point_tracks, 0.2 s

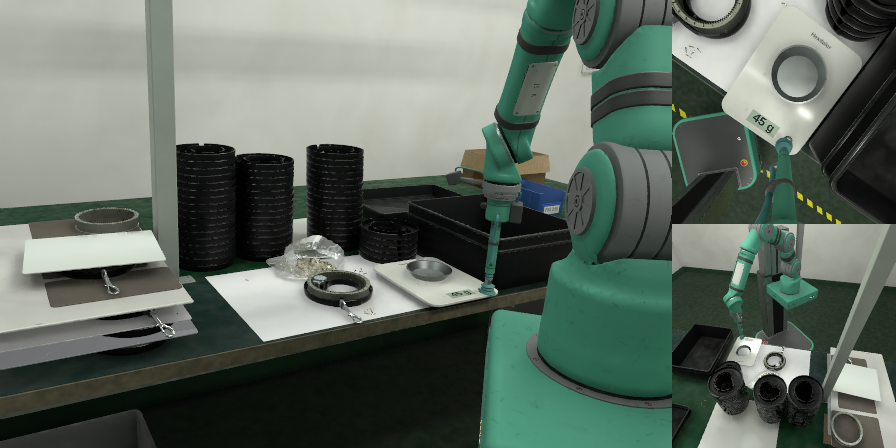R 294 146 1187, -5 96 29, 27 -27 93, 40. Camera 467, 5 -96 -28
0: (493.0, 239.4, 1.152)
1: (484.6, 303.3, 1.159)
2: (485.7, 291.7, 1.215)

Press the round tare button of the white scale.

0: (493.9, 228.4, 1.146)
1: (485.5, 292.8, 1.152)
2: (486.6, 281.7, 1.208)
